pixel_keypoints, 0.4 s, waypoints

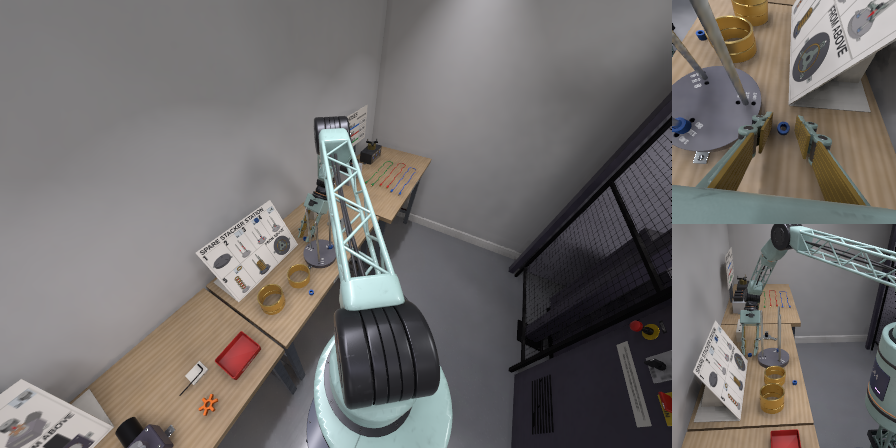R -179 69 1301, -37 91 20, -80 -42 43, 46. Camera 987, 0 -72 -70

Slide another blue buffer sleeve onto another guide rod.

R475488500471518506466515494
